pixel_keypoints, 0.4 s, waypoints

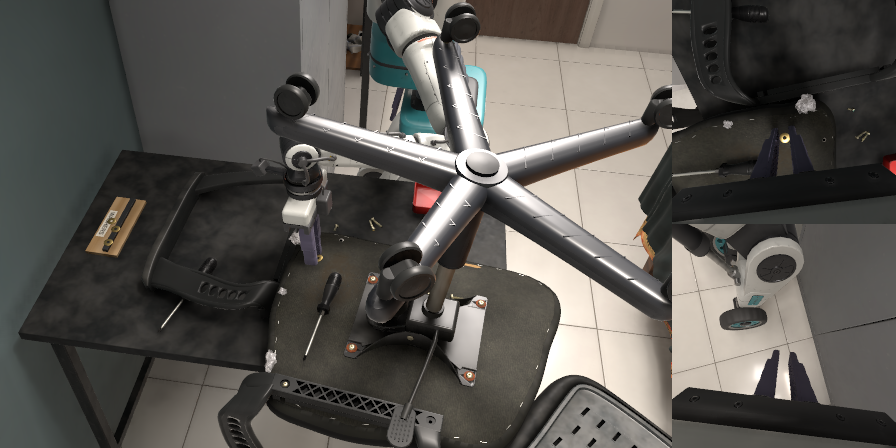R 202 -349 2299, -22 81 54, -85 -43 30, 18. L -45 57 1349, 7 72 69, 25 -68 68, 18. Base. Camera 1845, 2 -70 -72

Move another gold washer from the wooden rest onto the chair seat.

R570292500 L470473498480526502472556494 B500500500
